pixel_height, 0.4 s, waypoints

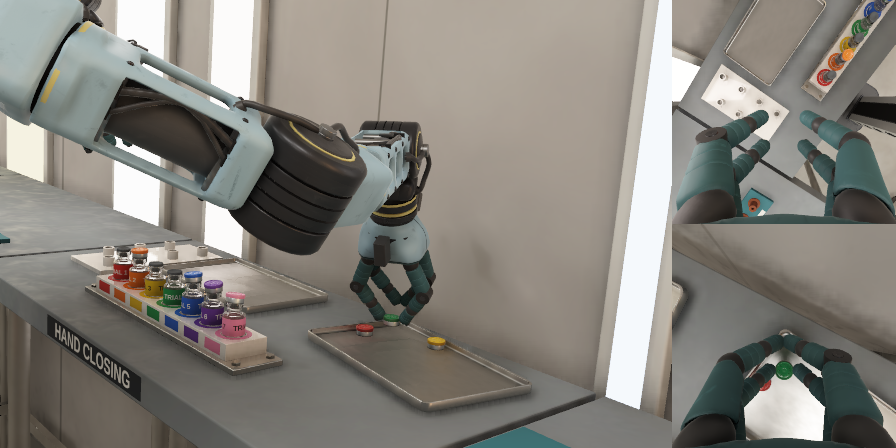R 99 293 1041, 14 93 33, 93 0 -38, 0, tips 19 -7 130, 19 6 130, -19 17 131, -19 -17 131. L -333 127 1250, 25 97 -8, -27 -1 -96, 31, tips 19 24 131, 19 -24 131, -19 -24 131, -19 24 131. Base. Camera 332, 1 18 98, 100 -7 0

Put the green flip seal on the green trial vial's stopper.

R290253097500484500500t500503499i500497499m500496499r500504499 L107139205500500500499t500500500i500500500m500500500r500500500 B500500500
